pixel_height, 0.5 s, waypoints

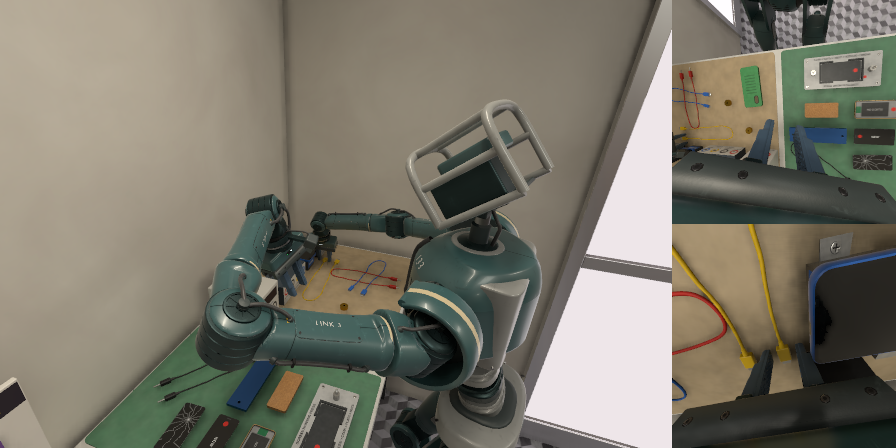R -25 757 1268, 9 94 32, -96 0 28, 32. L -77 487 688, 29 95 12, -54 26 -80, 28. Base. Camera 775, 1 43 90, 100 -3 0

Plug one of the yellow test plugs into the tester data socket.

R324258014500500500468 L296284288500500500500 B500500500
